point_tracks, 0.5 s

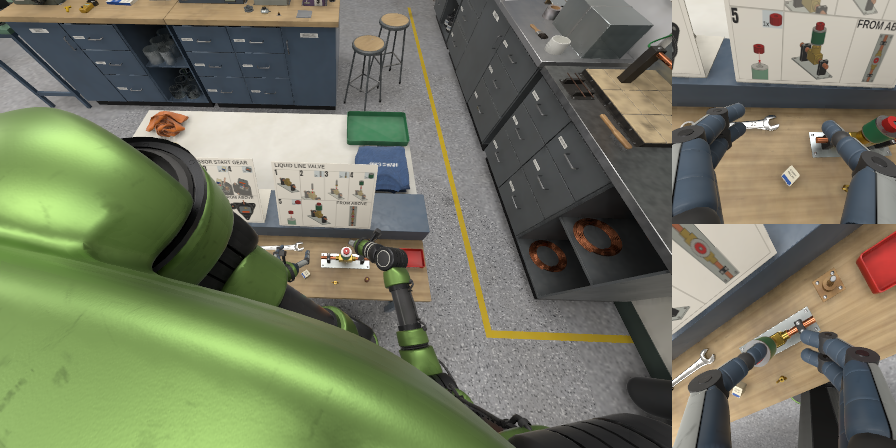R 104 104 901, -1 14 99, 87 48 -6, 36, tips 0 -27 145, 12 26 146, -12 26 146. L -164 110 881, 10 -46 88, 99 11 -6, 85, tips 0 52 146, 12 -50 147, -12 -50 147. Base. Head 29 63. Camera 1818, 0 -45 -89
0: (365.0, 247.9, 0.782)
1: (354.7, 245.4, 0.903)
2: (367.1, 252.2, 0.899)
3: (0.000, -0.027, 0.145)
4: (0.012, 0.026, 0.146)
5: (-0.012, 0.026, 0.146)
10: (284.1, 270.7, 0.775)
11: (306.5, 252.4, 0.878)
12: (280.3, 249.3, 0.884)
13: (0.000, 0.052, 0.146)
14: (0.012, -0.050, 0.147)
15: (-0.012, -0.050, 0.147)
base: (0.000, 0.000, 0.000)
head: (0.497, 1.101)

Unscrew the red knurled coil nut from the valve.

0: (351.1, 237.9, 0.797)
1: (344.8, 241.9, 0.917)
2: (354.4, 252.0, 0.901)
3: (0.000, -0.028, 0.145)
10: (284.0, 270.6, 0.776)
11: (306.5, 252.4, 0.878)
12: (280.3, 249.3, 0.884)
14: (0.012, -0.051, 0.147)
15: (-0.012, -0.051, 0.147)
